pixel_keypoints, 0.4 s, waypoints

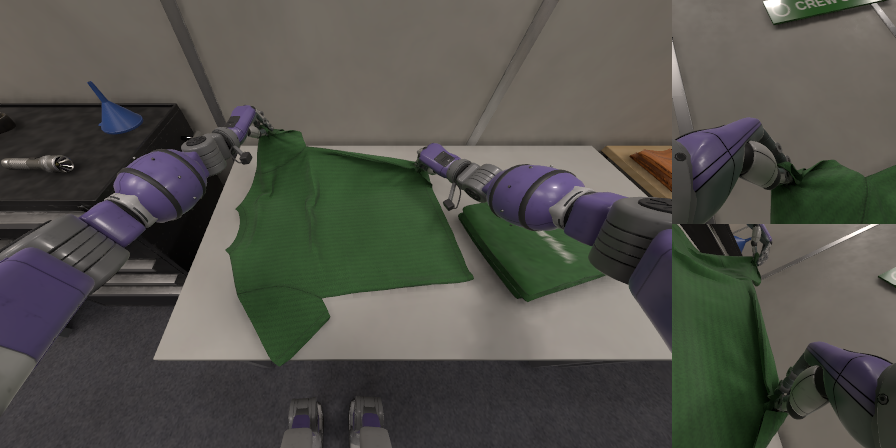R 266 -188 709, -1 -14 99, -67 -74 -10, 0, tips 14 38 124, 21 50 126, 3 49 125, -12 47 122. L -199 -276 653, 35 -13 93, -7 98 17, 0, tips 13 -42 125, 23 -50 126, 8 -53 127, -13 -47 121. Base. Head 0 54. Camera 1358, 0 -59 -81

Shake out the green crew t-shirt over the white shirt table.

R599399505584415505580408506t506534483i498478490m502491495r500500500 L397355443431381451431369452t506466481i495521489m497513492
